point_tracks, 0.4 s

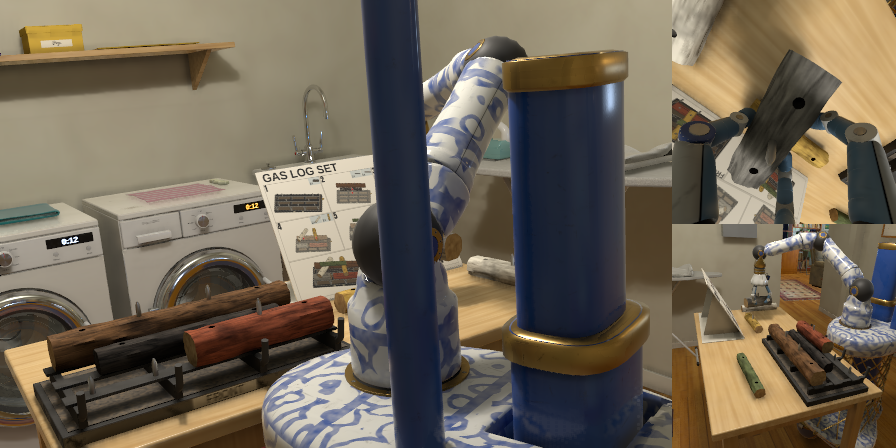R 162 33 1433, 10 97 21, -73 21 -65, 61, tips 0 -44 147, 30 19 145, -30 19 146. Base. Camera 452, -9 -98 -20
0: (412.8, 179.8, 1.407)
1: (430.7, 235.4, 1.459)
2: (403.8, 244.9, 1.406)
3: (0.000, -0.044, 0.147)
4: (0.030, 0.019, 0.145)
5: (-0.030, 0.019, 0.146)
base: (0.000, 0.000, 0.000)

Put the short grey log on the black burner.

0: (376.9, 182.2, 1.339)
1: (390.3, 241.4, 1.390)
2: (372.7, 249.9, 1.336)
3: (0.000, -0.028, 0.143)
4: (0.027, 0.009, 0.143)
5: (-0.027, 0.008, 0.144)
